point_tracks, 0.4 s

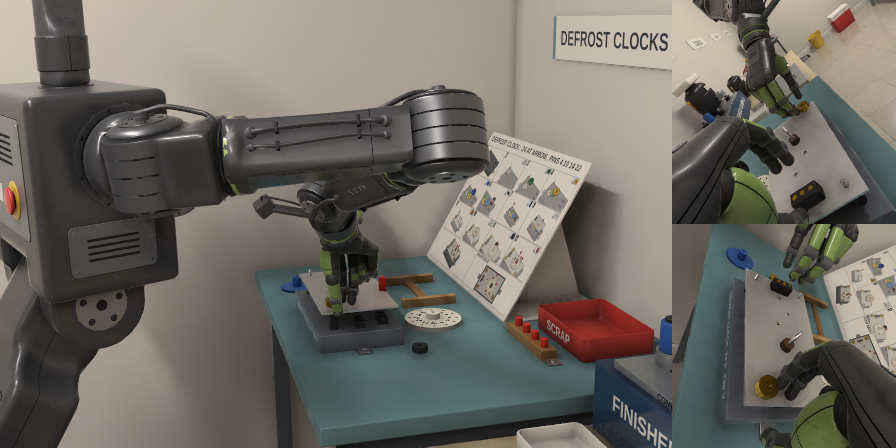R 9 119 1305, 4 97 25, 27 -25 93, 37, tips 15 22 124, 23 76 126, 6 72 126, -10 40 66, -21 39 59. L -5 41 1505, 10 99 -7, -18 9 98, 43, tips 15 -18 124, 23 -75 126, 6 -75 125, -10 -40 66, -22 -39 59. Base. Camera 514, -3 -97 -24
0: (338.0, 225.1, 1.275)
1: (335.9, 306.3, 1.278)
2: (345.7, 293.9, 1.331)
3: (0.015, 0.022, 0.124)
4: (0.023, 0.076, 0.126)
5: (0.006, 0.072, 0.126)
6: (-0.010, 0.040, 0.066)
7: (-0.021, 0.039, 0.059)
10: (325.7, 179.3, 1.514)
11: (329.2, 246.8, 1.535)
12: (335.4, 244.6, 1.474)
13: (0.015, -0.018, 0.124)
14: (0.023, -0.075, 0.126)
15: (0.006, -0.075, 0.125)
16: (-0.010, -0.040, 0.066)
17: (-0.022, -0.039, 0.059)
base: (0.000, 0.000, 0.000)

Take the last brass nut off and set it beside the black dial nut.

0: (311.3, 224.8, 1.286)
1: (309.1, 305.0, 1.290)
2: (319.1, 293.6, 1.340)
4: (0.024, 0.070, 0.125)
6: (-0.010, 0.040, 0.065)
10: (324.9, 179.1, 1.516)
11: (328.5, 246.5, 1.537)
12: (334.7, 244.2, 1.476)
16: (-0.010, -0.040, 0.065)
17: (-0.021, -0.039, 0.059)
